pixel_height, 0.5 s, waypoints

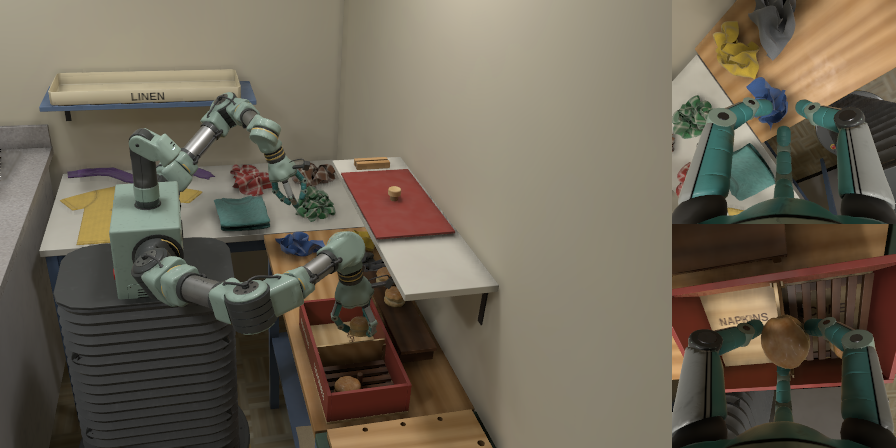R 104 1017 1319, 21 98 7, -41 15 -90, 53, tips 0 -35 146, 30 17 146, -30 16 146. L -87 925 1807, 37 93 4, 12 0 -99, 32, tips 0 24 146, 21 -12 146, -20 -12 146. Base. Camera 1156, 2 49 87, 100 -4 0

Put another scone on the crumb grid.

R348338131494429513485t500505499i495496499m505497499 L294199231500500500501t500500500i500500500m500500500 B500500500
